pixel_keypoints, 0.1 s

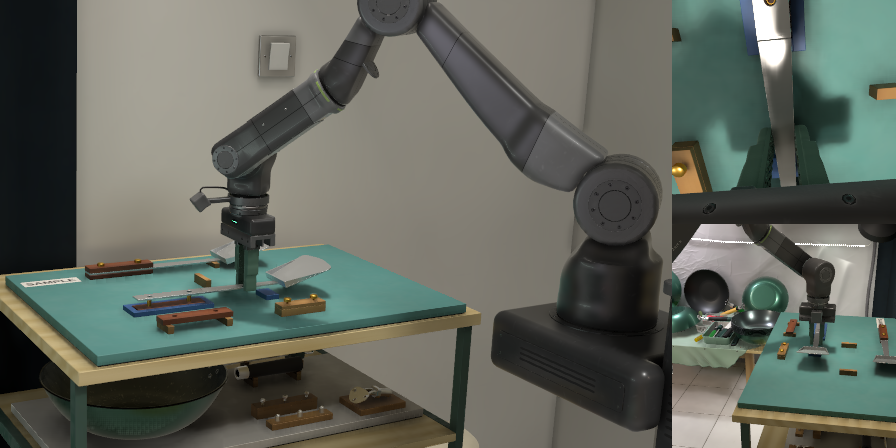R -153 98 1900, -5 98 22, -53 -21 82, 18. Base. Camera 565, 5 -97 -22

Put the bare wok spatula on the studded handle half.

R412488501412593505407588497 B500500500
